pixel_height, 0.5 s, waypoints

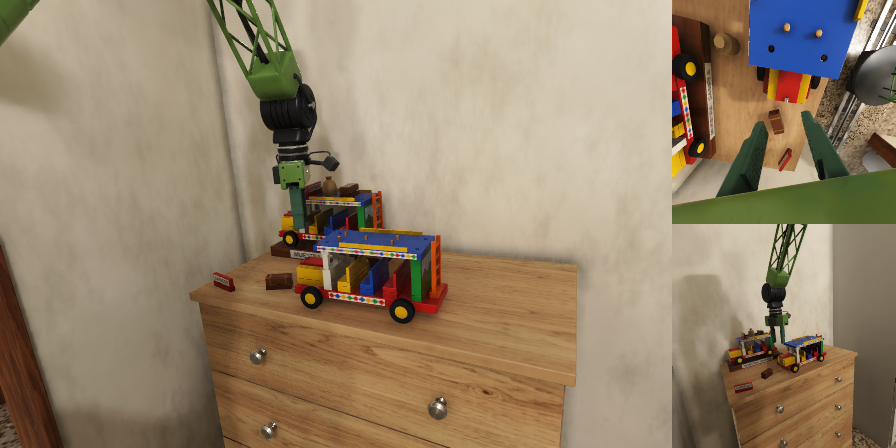R -93 231 851, 0 100 -1, -4 0 -100, 44. Base. Camera 391, -2 27 96, 100 8 0

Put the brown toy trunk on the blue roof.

R300224160 B500590502
